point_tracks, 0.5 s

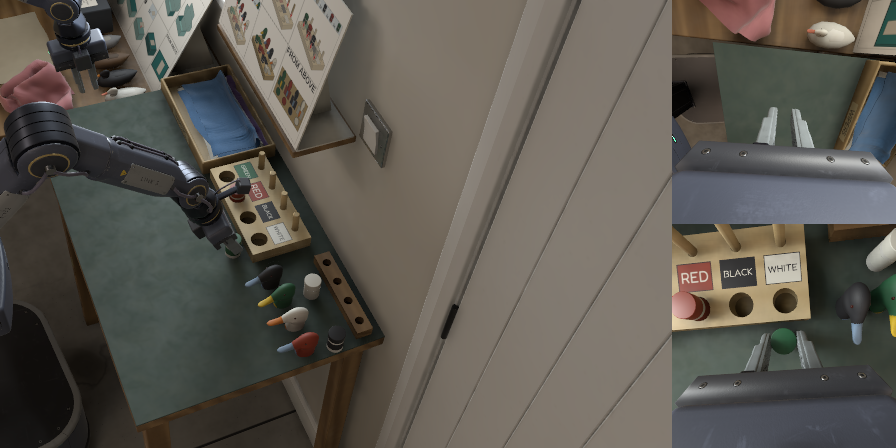R -209 33 1669, 28 46 84, 43 72 -54, 34. L -536 -301 1784, -3 61 79, 90 -33 28, 18. Base. Camera 1362, 11 -64 -76
0: (206.9, 211.0, 1.568)
1: (226.6, 229.6, 1.683)
2: (236.1, 249.3, 1.654)
10: (74.3, 39.9, 1.689)
11: (95.2, 81.1, 1.790)
12: (77.9, 86.0, 1.779)
base: (0.000, 0.000, 0.000)

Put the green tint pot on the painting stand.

0: (207.0, 209.0, 1.564)
1: (227.2, 228.7, 1.678)
2: (235.8, 246.4, 1.652)
10: (74.3, 39.9, 1.689)
11: (95.2, 81.0, 1.790)
12: (77.9, 85.9, 1.779)
